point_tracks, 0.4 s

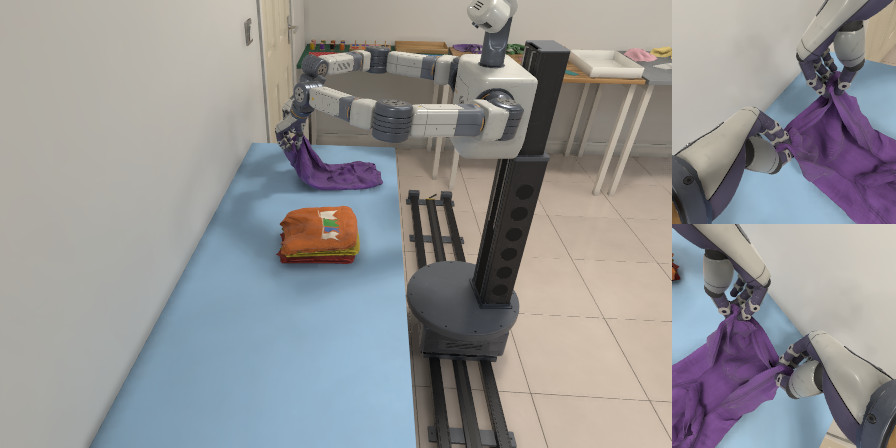R -132 -331 1707, 16 87 46, -92 30 -24, 1, tips 16 41 123, 21 56 125, 4 57 125, -12 53 122, -28 55 110. L -136 -258 1598, 16 78 61, 90 14 -42, 0, tips 15 -41 123, 21 -57 126, 4 -55 125, -12 -52 121, -28 -54 109. Base. Camera 816, 1 -84 -55
0: (290.8, 95.5, 1.652)
1: (300.6, 128.5, 1.710)
2: (294.9, 130.0, 1.704)
3: (0.016, 0.041, 0.123)
4: (0.021, 0.056, 0.125)
5: (0.004, 0.057, 0.125)
6: (-0.012, 0.053, 0.122)
7: (-0.028, 0.055, 0.110)
10: (285.8, 111.9, 1.525)
11: (296.6, 145.3, 1.594)
12: (291.4, 144.9, 1.603)
13: (0.015, -0.041, 0.123)
14: (0.021, -0.057, 0.126)
15: (0.004, -0.055, 0.125)
16: (-0.012, -0.052, 0.121)
17: (-0.028, -0.054, 0.109)
base: (0.000, 0.000, 0.000)

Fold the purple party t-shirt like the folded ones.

0: (291.1, 95.3, 1.652)
1: (300.8, 128.3, 1.709)
2: (295.4, 129.8, 1.704)
3: (0.016, 0.043, 0.122)
4: (0.021, 0.055, 0.124)
5: (0.004, 0.056, 0.124)
6: (-0.012, 0.054, 0.122)
7: (-0.027, 0.056, 0.110)
10: (286.0, 111.7, 1.525)
11: (296.8, 145.1, 1.594)
12: (291.6, 144.7, 1.602)
13: (0.015, -0.045, 0.122)
14: (0.021, -0.052, 0.125)
15: (0.004, -0.054, 0.125)
16: (-0.012, -0.051, 0.121)
17: (-0.028, -0.053, 0.109)
